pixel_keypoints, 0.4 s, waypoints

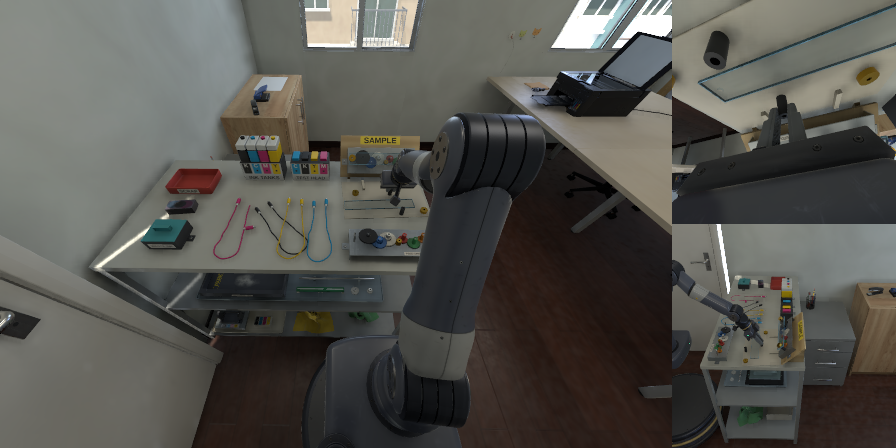R 202 -130 818, 0 14 99, -100 0 0, 13. Base. Head 0 50. Camera 594, 0 -64 -77

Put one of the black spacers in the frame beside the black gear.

R562441389545459403540461395 B500500500
